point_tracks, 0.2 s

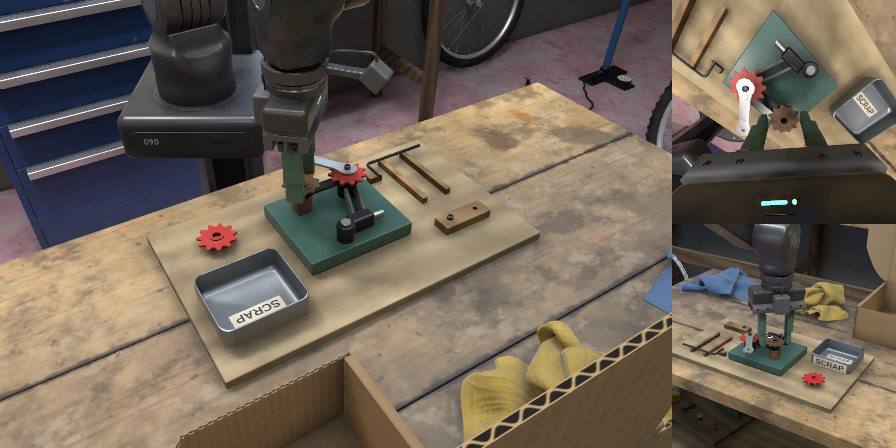R -42 -54 696, 0 76 65, -18 64 -75, 46. Camera 491, 0 -76 -65
0: (295.1, 85.4, 0.617)
1: (305.7, 162.1, 0.720)
2: (293.1, 194.3, 0.671)

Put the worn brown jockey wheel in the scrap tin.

0: (290.3, 77.5, 0.600)
1: (301.0, 159.5, 0.699)
2: (289.5, 187.2, 0.658)
